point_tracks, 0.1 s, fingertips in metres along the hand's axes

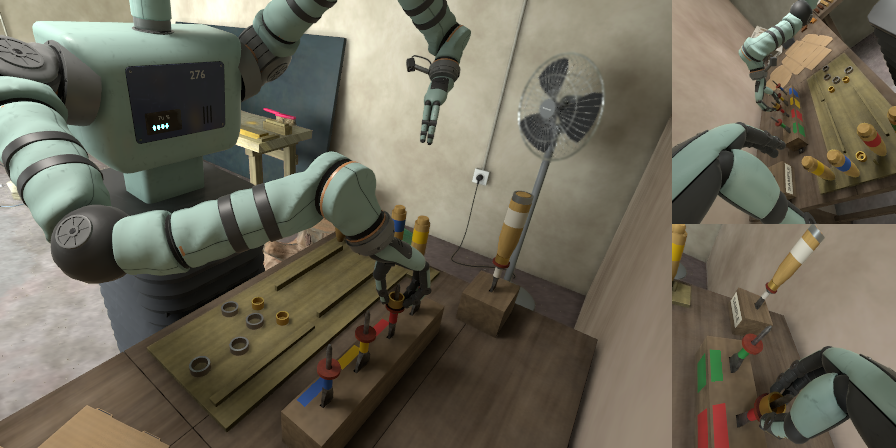R 90 108 558, -6 86 50, 100 4 4, 18, tips 13 23 105, 20 54 105, 6 53 105. L 200 -199 823, -5 88 48, 25 -45 85, 81, tips 13 10 103, 20 -89 104, 5 -89 105. Base. Camera 491, 5 -87 -48
0: (408.8, 226.4, 0.497)
1: (383.2, 295.9, 0.557)
2: (408.9, 296.8, 0.558)
3 thumb: (0.013, 0.023, 0.105)
4 index: (0.020, 0.054, 0.105)
5 middle: (0.006, 0.053, 0.105)
10: (436.6, 72.7, 0.766)
11: (427.9, 126.2, 0.866)
12: (425.7, 137.6, 0.780)
13 thumb: (0.013, 0.010, 0.103)
14 index: (0.020, -0.089, 0.104)
15 middle: (0.005, -0.089, 0.105)
base: (0.000, 0.000, 0.000)

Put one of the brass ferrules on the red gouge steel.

0: (409.6, 218.7, 0.492)
1: (382.8, 289.7, 0.551)
2: (410.6, 290.7, 0.553)
3 thumb: (0.013, 0.021, 0.105)
4 index: (0.020, 0.056, 0.105)
5 middle: (0.006, 0.055, 0.105)
10: (436.7, 72.7, 0.766)
11: (427.9, 126.2, 0.866)
12: (425.8, 137.7, 0.780)
